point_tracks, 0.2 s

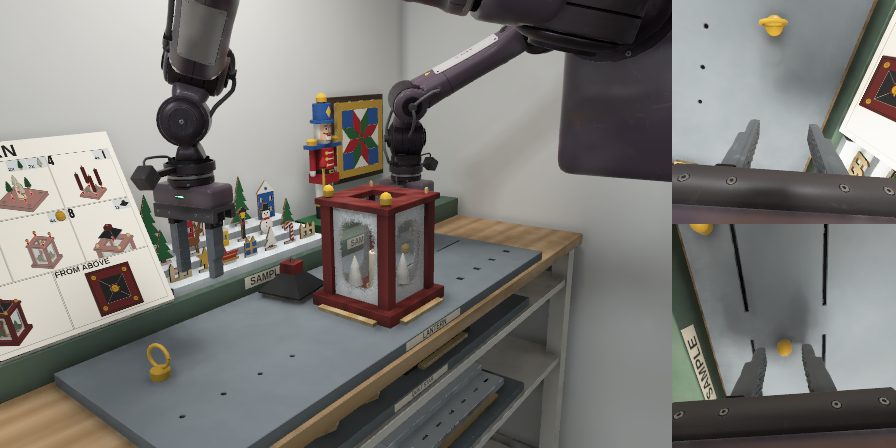R 150 23 1194, 3 97 25, 76 14 -63, 38. L -197 60 803, 3 97 25, -87 -10 49, 52. Base. Camera 391, -3 -97 -26
0: (404.9, 178.8, 1.164)
1: (393.6, 231.9, 1.212)
2: (416.3, 236.1, 1.176)
10: (190.6, 182.9, 0.773)
11: (180.6, 261.4, 0.821)
12: (217.7, 268.2, 0.786)
base: (0.000, 0.000, 0.000)

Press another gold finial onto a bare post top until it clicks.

0: (404.6, 178.9, 1.163)
1: (393.4, 232.0, 1.212)
2: (416.1, 236.2, 1.175)
10: (190.5, 183.0, 0.773)
11: (180.5, 261.5, 0.821)
12: (217.6, 268.3, 0.786)
